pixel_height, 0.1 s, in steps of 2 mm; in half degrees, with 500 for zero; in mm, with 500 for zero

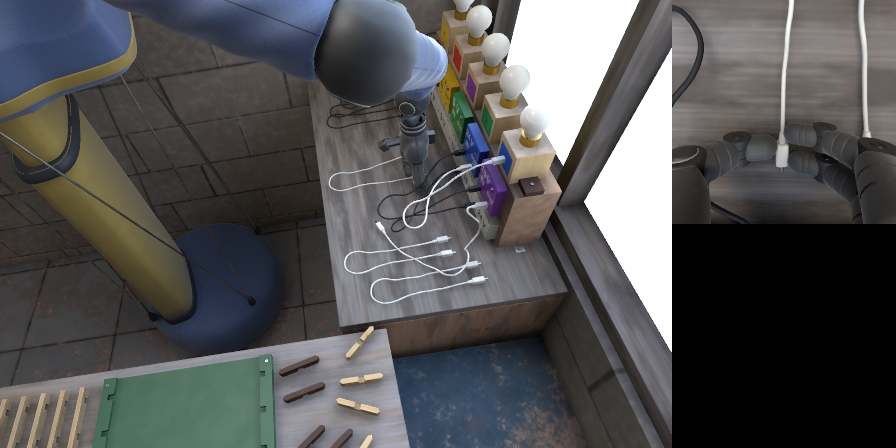R 120 901 785, 7 100 1, -8 0 100, 7, tips 0 -18 158, 15 9 159, -15 15 160. Camera 1683, -8 81 58, 100 10 0

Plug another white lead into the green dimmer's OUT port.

R414177391500500500493t500517490i500488492m500485493
